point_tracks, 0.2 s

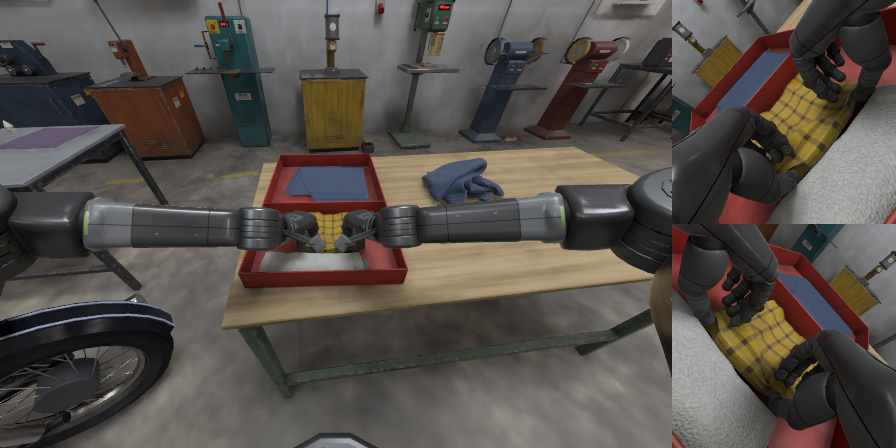R 43 51 597, -7 61 79, -40 -74 54, 17, tips 15 32 124, 21 63 126, 5 64 125, -13 62 122, -28 64 110. L -71 53 594, 6 61 79, -35 75 -56, 17, tips 15 -32 124, 21 -64 126, 4 -64 125, -13 -61 122, -28 -63 109. Base. Camera 1271, 0 -74 -67
0: (358.1, 212.8, 0.503)
1: (354.2, 247.6, 0.587)
2: (348.1, 236.6, 0.607)
3: (0.015, 0.032, 0.124)
4: (0.021, 0.063, 0.126)
5: (0.005, 0.064, 0.125)
6: (-0.013, 0.062, 0.122)
7: (-0.028, 0.064, 0.110)
10: (299.7, 213.7, 0.500)
11: (305.3, 248.6, 0.584)
12: (311.1, 237.4, 0.605)
13: (0.015, -0.032, 0.124)
14: (0.021, -0.064, 0.126)
15: (0.004, -0.064, 0.125)
16: (-0.013, -0.061, 0.122)
17: (-0.028, -0.063, 0.109)
base: (0.000, 0.000, 0.000)

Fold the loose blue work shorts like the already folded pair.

0: (357.9, 212.0, 0.503)
1: (354.4, 247.6, 0.586)
2: (347.5, 235.2, 0.609)
3: (0.015, 0.029, 0.125)
4: (0.021, 0.066, 0.125)
5: (0.004, 0.066, 0.125)
6: (-0.012, 0.064, 0.122)
7: (-0.028, 0.067, 0.109)
10: (300.1, 212.6, 0.500)
11: (305.2, 248.3, 0.583)
12: (311.8, 235.7, 0.606)
13: (0.015, -0.029, 0.124)
14: (0.021, -0.066, 0.126)
15: (0.004, -0.065, 0.126)
16: (-0.012, -0.065, 0.121)
17: (-0.027, -0.067, 0.109)
